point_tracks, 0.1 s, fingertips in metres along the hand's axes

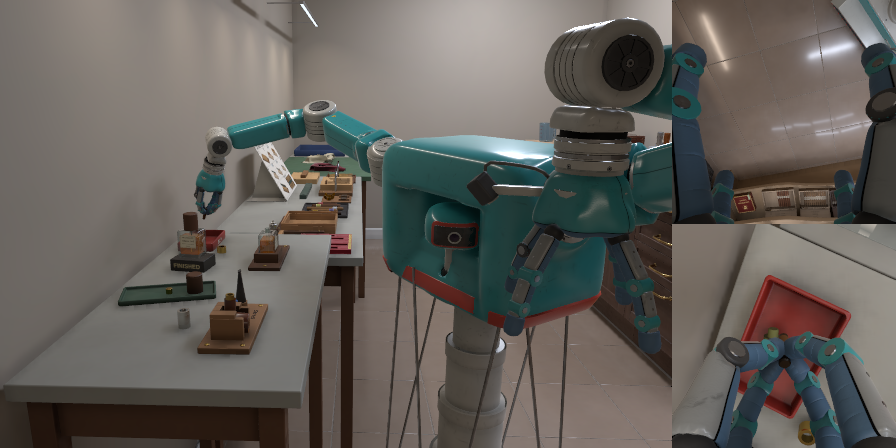R -380 -41 1581, -27 86 44, 86 42 -28, 3, tips 0 -7 122, 8 0 122, 0 9 122, -9 0 121. L 217 77 497, 0 97 24, -46 -22 86, 126, tips 0 73 123, 73 0 123, 0 -73 123, -73 0 123. Base. Camera 441, 0 -97 -24
0: (211.7, 171.8, 1.528)
1: (201.6, 207.2, 1.584)
2: (207.8, 210.4, 1.578)
3 thumb: (0.000, -0.007, 0.122)
4 index: (0.008, 0.000, 0.122)
5 middle: (0.000, 0.009, 0.122)
6 ring: (-0.009, 0.000, 0.121)
10: (586.8, 176.9, 0.468)
11: (512.5, 281.9, 0.560)
12: (648.4, 338.3, 0.435)
13 thumb: (0.000, 0.073, 0.123)
14 index: (0.073, 0.000, 0.123)
15 middle: (0.000, -0.073, 0.123)
16 ring: (-0.073, 0.000, 0.123)
base: (0.000, 0.000, 0.000)

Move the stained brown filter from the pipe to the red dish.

0: (212.4, 180.4, 1.541)
1: (202.8, 215.4, 1.597)
2: (208.2, 218.2, 1.591)
3 thumb: (0.000, 0.005, 0.114)
4 index: (-0.008, -0.001, 0.111)
5 middle: (-0.001, -0.010, 0.110)
6 ring: (0.005, -0.001, 0.113)
10: (586.5, 177.0, 0.468)
11: (512.3, 282.0, 0.560)
12: (648.2, 338.5, 0.435)
